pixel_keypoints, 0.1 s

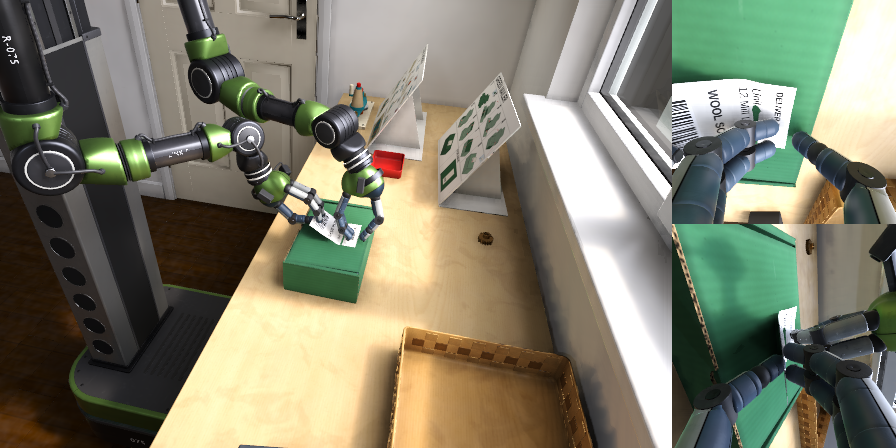R -45 -16 994, 82 55 15, 52 -61 -60, 0, tips 0 -7 145, 12 8 146, -12 8 147. L 45 20 983, -10 94 33, 98 16 -14, 13, tips 0 16 146, 12 -13 144, -12 -14 146. Base. Camera 698, 5 -80 -60

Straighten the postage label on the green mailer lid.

R434443500476493502482482498t500496499i500505500m500504499 L525438506528519505510514506t500500500i500498503m500500501 B500500500
